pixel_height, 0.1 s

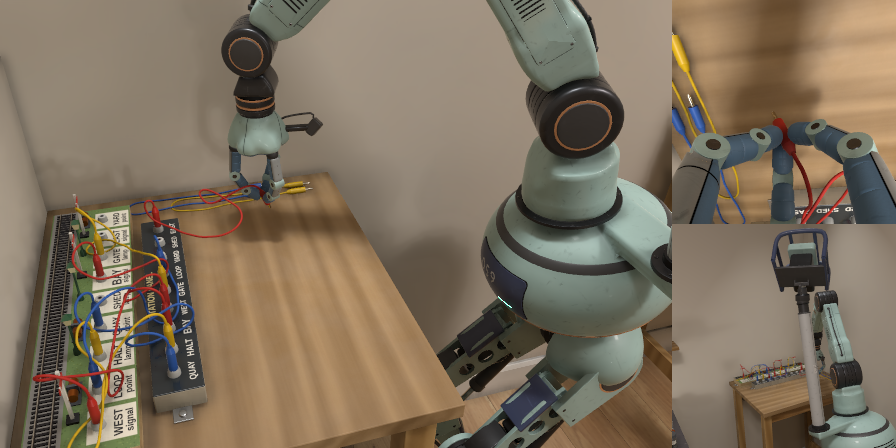R -121 537 908, 1 100 4, -37 4 -93, 6, tips 0 -10 145, 12 6 146, -9 4 145. Base. Camera 612, 0 55 83, 100 0 0

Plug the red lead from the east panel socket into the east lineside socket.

R244175102493515505494t500506497i488495494m512495493 B500500500
